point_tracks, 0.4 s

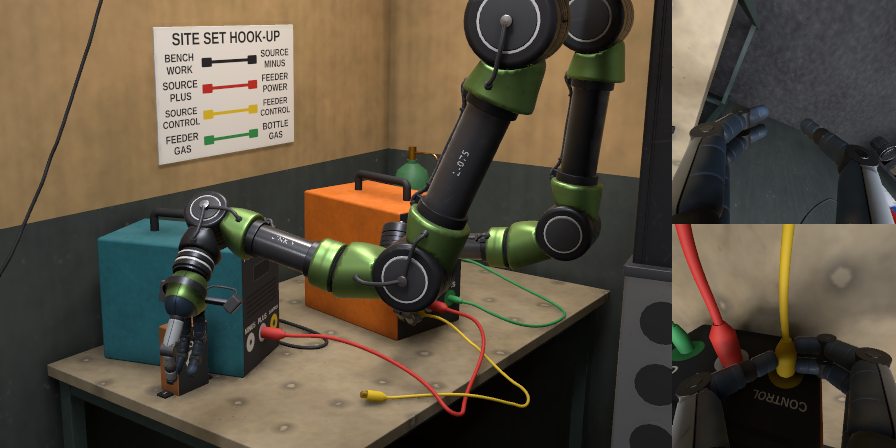R 180 202 1953, 4 85 52, -65 42 -63, 12, tips 0 -13 125, 12 16 130, -12 16 129. L -241 222 1366, -13 99 11, -20 8 -98, 35, tips 0 26 145, 12 -25 146, -12 -26 147. Base. Camera 712, 0 -97 -24
0: (417.3, 269.9, 1.891)
1: (421.5, 311.5, 1.963)
2: (412.8, 318.7, 1.943)
3: (0.000, -0.013, 0.125)
4: (0.012, 0.016, 0.130)
5: (-0.012, 0.016, 0.129)
10: (186.3, 291.6, 1.353)
11: (171.0, 372.5, 1.339)
12: (184.1, 363.9, 1.392)
13: (0.000, 0.026, 0.145)
14: (0.012, -0.025, 0.146)
15: (-0.012, -0.026, 0.147)
base: (0.000, 0.000, 0.000)

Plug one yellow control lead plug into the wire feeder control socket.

0: (411.4, 267.5, 1.902)
1: (413.8, 310.3, 1.971)
2: (408.4, 314.7, 1.958)
3: (0.000, 0.000, 0.117)
4: (0.012, 0.002, 0.122)
5: (-0.012, 0.003, 0.122)
10: (185.9, 291.7, 1.353)
11: (170.7, 372.7, 1.339)
12: (183.8, 364.1, 1.392)
14: (0.012, -0.025, 0.147)
15: (-0.012, -0.025, 0.147)
